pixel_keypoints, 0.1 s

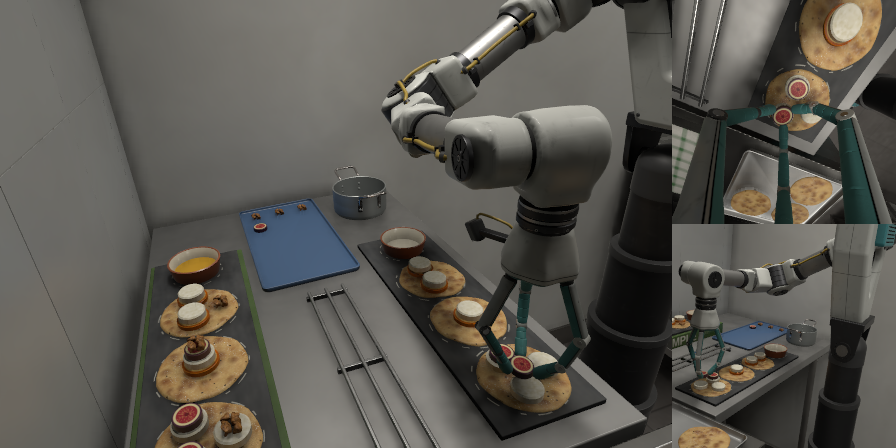R 244 180 577, 7 89 45, 97 -17 18, 28, tips 0 -21 199, 17 9 199, -18 10 199. Base. Camera 499, -7 -89 -45

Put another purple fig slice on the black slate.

R704615497680731498703723493t500504499i496497499m504498499 B500500500
